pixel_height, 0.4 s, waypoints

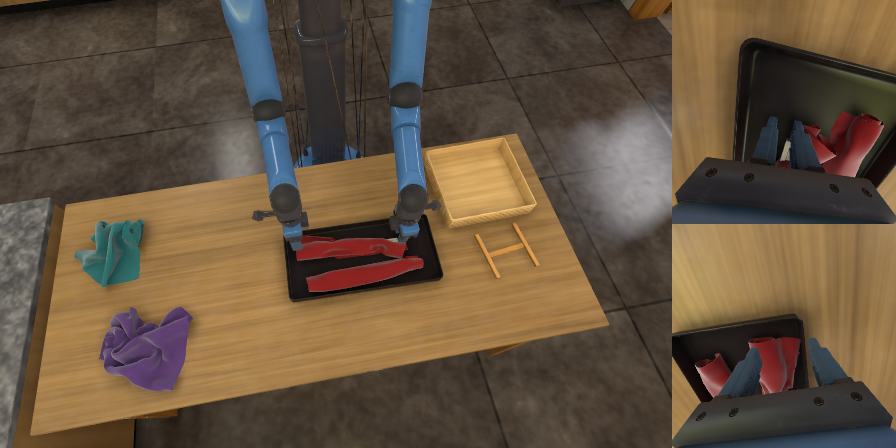R -144 1054 479, 0 100 0, -17 0 98, 65. L 183 1098 501, 0 100 0, 18 0 -98, 21. Base. Camera 1121, -2 90 44, 100 2 0

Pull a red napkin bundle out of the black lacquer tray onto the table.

R298248056500501500500 L401234023 B500500500
